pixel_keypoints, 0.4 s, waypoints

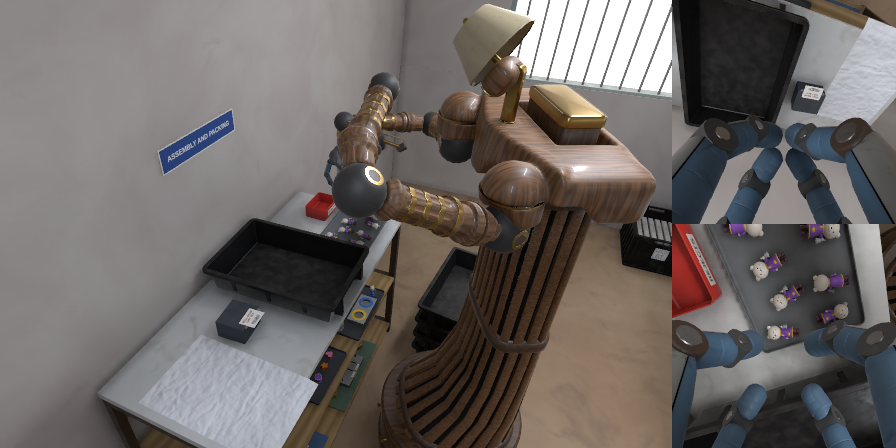R 33 -172 1971, 0 82 58, 2 58 -82, 55, tips 0 -38 179, 37 0 179, 0 37 179, -37 0 179. L 39 -141 1362, -30 76 58, 58 63 -52, 12, tips 0 15 179, 16 0 179, 0 -16 179, -16 0 179. Base. Camera 2067, 0 -82 -58

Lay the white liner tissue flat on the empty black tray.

R507402501506433500507446500t500500500i500500500m500500500r500500500 L525378497515437496507425499t500506500i505500500m500495500r495500500 B500500500
